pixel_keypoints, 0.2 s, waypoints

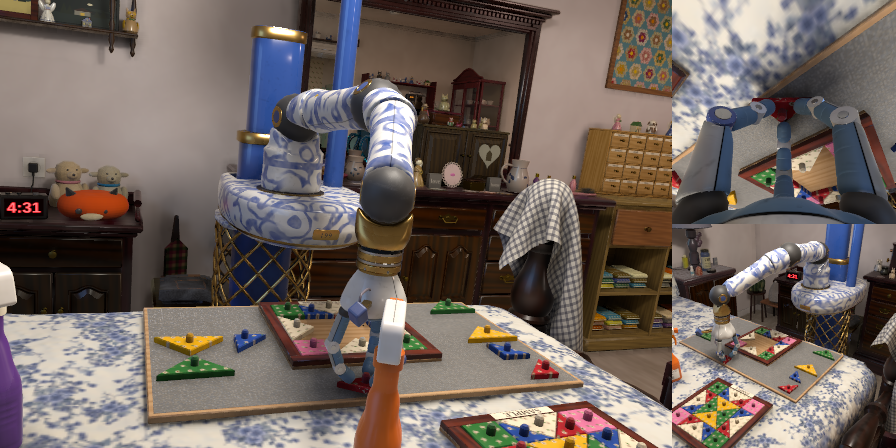R 40 207 793, -11 98 19, -68 -21 70, 26, tips 0 -20 146, 19 11 146, -18 10 146. Base. Camera 388, 10 -98 -20

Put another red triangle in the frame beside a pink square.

R538598500541731498515710502t500497501i501500501m498501501 B500500500
